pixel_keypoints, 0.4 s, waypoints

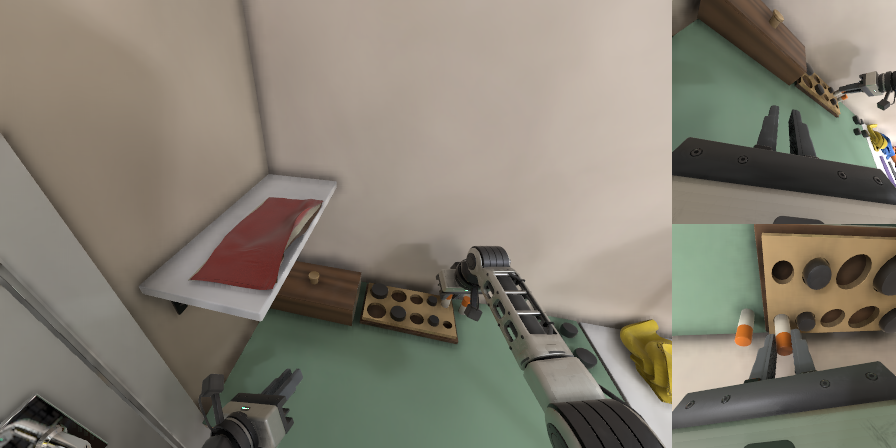R 304 191 690, 0 55 83, -100 0 -1, 20. L -86 295 495, 45 -15 88, 84 -27 -47, 15. Base. Head 0 34. Camera 615, 0 -83 -56

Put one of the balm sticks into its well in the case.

R630578497618603498606603498 L407805501462727501448726501 B500500500 E501500
